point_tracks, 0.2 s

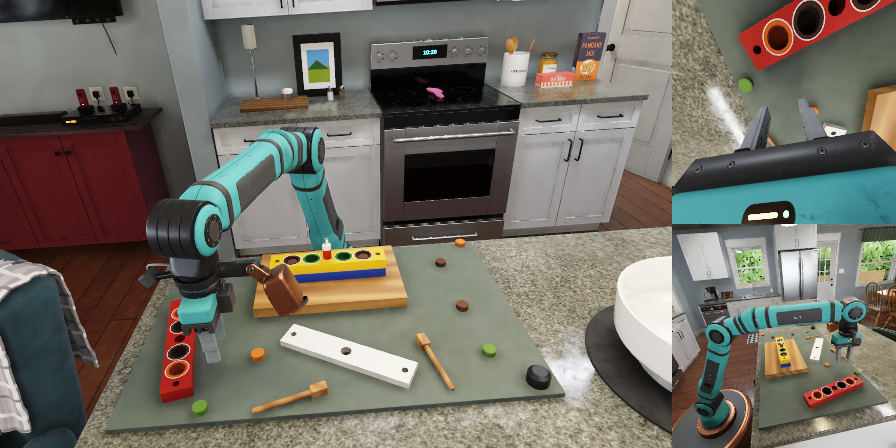R -201 202 725, 6 87 48, -5 -48 88, 40. Base. Camera 610, -5 -88 -48
0: (200.0, 285.9, 0.667)
1: (211.5, 356.8, 0.699)
2: (218.4, 330.8, 0.752)
base: (0.000, 0.000, 0.000)

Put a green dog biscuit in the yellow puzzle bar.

0: (177.3, 319.3, 0.629)
1: (190.3, 392.9, 0.660)
2: (199.1, 362.8, 0.713)
